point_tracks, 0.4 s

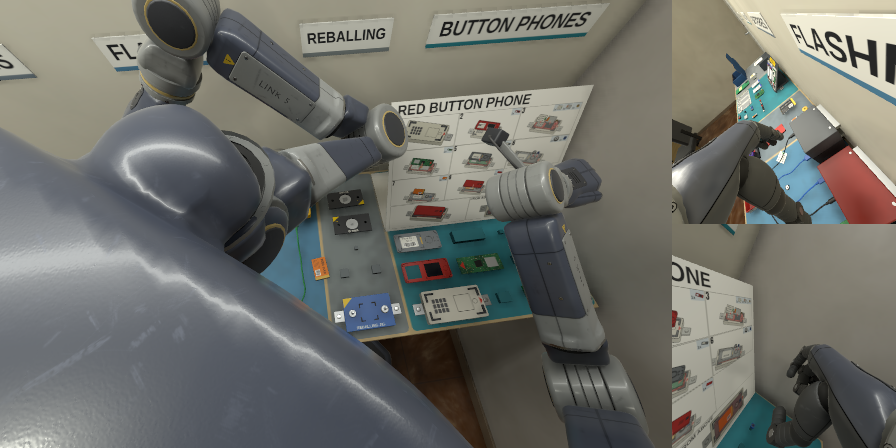R 407 -64 488, 35 19 92, 86 -44 -24, 26, tips 16 19 106, 17 76 108, 6 44 75, -10 40 66, -21 39 60. L -270 -128 440, 1 45 89, 100 -9 4, 96, tips 15 12 123, 21 -106 124, 4 -106 125, -13 -107 122, -28 -104 102. Base. Head 45 62. Camera 579, 0 -47 -88
0: (575.2, 166.0, 0.378)
1: (530.3, 195.8, 0.494)
2: (555.3, 184.7, 0.483)
3: (0.016, 0.019, 0.106)
4: (0.017, 0.076, 0.108)
5: (0.006, 0.044, 0.075)
6: (-0.010, 0.040, 0.066)
7: (-0.021, 0.039, 0.060)
10: (132.0, 86.9, 0.333)
11: (215.1, 148.2, 0.442)
12: (148.3, 153.4, 0.438)
13: (0.015, 0.012, 0.123)
14: (0.021, -0.106, 0.124)
15: (0.004, -0.106, 0.125)
16: (-0.013, -0.107, 0.122)
17: (-0.028, -0.104, 0.102)
base: (0.000, 0.000, 0.000)
head: (0.786, 1.077)

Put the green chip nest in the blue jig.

0: (564.9, 187.3, 0.402)
1: (523.4, 217.5, 0.513)
2: (546.6, 207.8, 0.505)
3: (0.016, 0.018, 0.106)
4: (0.016, 0.075, 0.107)
10: (131.8, 86.7, 0.333)
11: (215.1, 148.0, 0.442)
12: (148.2, 153.2, 0.438)
